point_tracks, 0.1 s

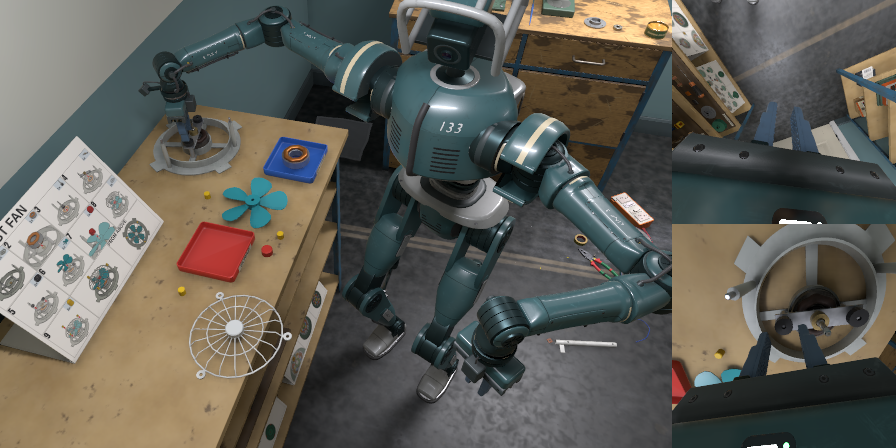R -422 -260 1524, 2 65 76, -5 -75 65, 38. L 254 283 966, 2 66 75, 59 60 -54, 20. Base. Camera 1065, -2 -66 -75
0: (174.9, 95.2, 1.433)
1: (183.9, 137.4, 1.505)
2: (186.5, 124.2, 1.543)
10: (490.1, 349.0, 0.875)
11: (485.1, 390.0, 0.955)
12: (468.7, 373.0, 0.977)
base: (0.000, 0.000, 0.000)

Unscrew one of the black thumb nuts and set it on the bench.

0: (174.7, 95.2, 1.433)
1: (179.3, 136.9, 1.507)
2: (191.0, 124.6, 1.541)
10: (490.1, 348.9, 0.875)
11: (485.1, 389.9, 0.955)
12: (468.7, 373.0, 0.976)
